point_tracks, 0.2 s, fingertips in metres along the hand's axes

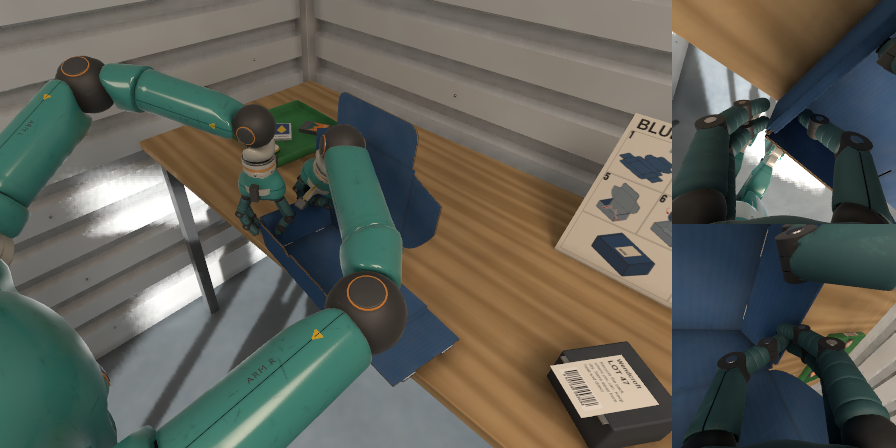R -53 -52 881, -27 31 91, -80 -59 -4, 0, tips 0 -3 143, 12 0 146, -12 9 147. L -141 7 861, -2 73 68, 97 17 -16, 30, tips 0 24 145, 12 -23 146, -12 -23 147. Base. Camera 1424, 0 -76 -65
0: (324.0, 175.2, 0.772)
1: (313.7, 201.4, 0.881)
2: (306.1, 195.8, 0.881)
3 thumb: (0.000, -0.003, 0.143)
4 index: (0.012, 0.000, 0.146)
5 middle: (-0.012, 0.009, 0.147)
10: (260.5, 179.8, 0.779)
11: (278.1, 228.5, 0.857)
12: (255.3, 224.3, 0.865)
13 thumb: (0.000, 0.024, 0.145)
14 index: (0.012, -0.023, 0.146)
15 middle: (-0.012, -0.023, 0.147)
base: (0.000, 0.000, 0.000)

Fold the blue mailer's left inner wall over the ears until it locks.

0: (323.8, 180.2, 0.781)
1: (313.8, 206.9, 0.889)
2: (306.2, 201.4, 0.889)
3 thumb: (0.000, -0.002, 0.143)
4 index: (0.012, -0.002, 0.145)
5 middle: (-0.012, 0.001, 0.145)
10: (259.6, 180.8, 0.779)
11: (279.5, 228.8, 0.858)
12: (255.0, 222.7, 0.870)
13 thumb: (0.000, 0.028, 0.145)
14 index: (0.012, -0.024, 0.146)
15 middle: (-0.012, -0.025, 0.147)
